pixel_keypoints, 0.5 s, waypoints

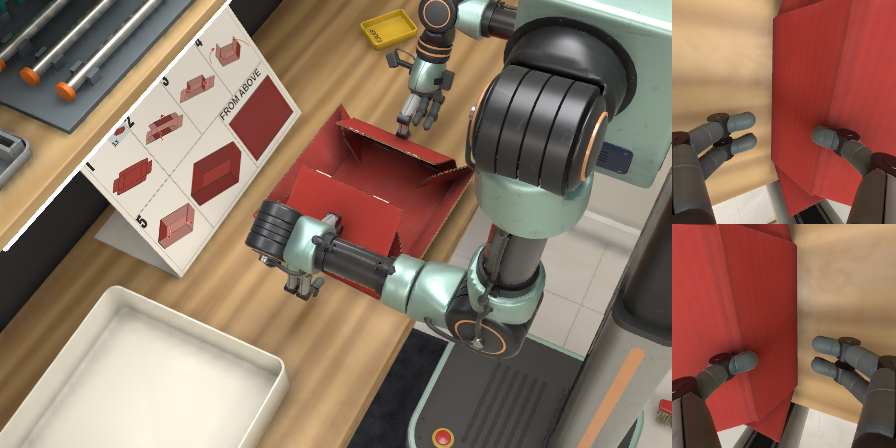R 141 -168 1487, -17 81 56, 49 -42 76, 51, tips 0 -34 130, 12 34 134, -12 34 134. L -20 60 1343, 26 21 94, 45 -89 8, 52, tips 0 35 132, 12 -35 134, -12 -34 134. Base. Camera 1202, -5 -56 -82

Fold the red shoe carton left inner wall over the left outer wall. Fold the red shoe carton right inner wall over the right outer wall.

R600242514572341498588332505t500499501i500500500m500500500 L445560483485526479466591489t500503501i500500500m500500500 B500500500
